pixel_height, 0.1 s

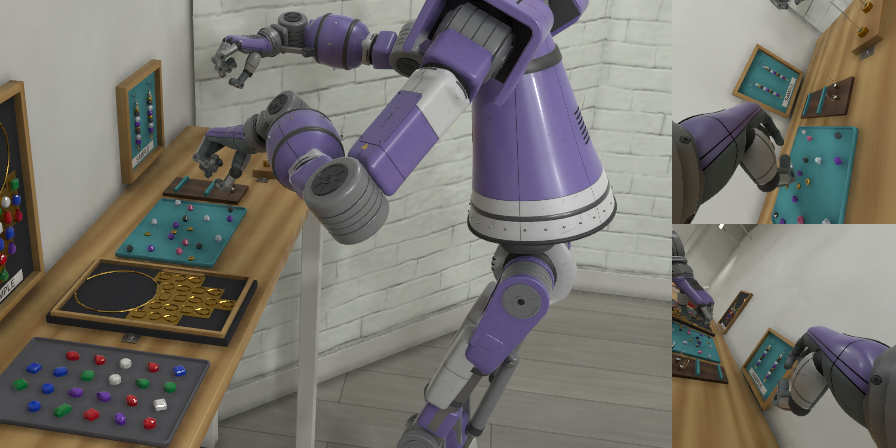R -211 573 1839, -47 74 -48, -53 -67 -52, 8, tips 17 31 106, 18 64 108, 6 43 74, -10 40 66. L -197 646 1472, -47 87 -12, 61 23 -76, 8, tips 17 -30 106, 18 -63 108, 6 -43 74, -10 -40 66. Base. Camera 729, 2 44 90, 100 -4 0

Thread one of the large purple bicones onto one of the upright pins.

R223081155500500500501t500499500i500500500m500500500r500500501 L194193076506490485501t500501500i500500500m500500500r500500500
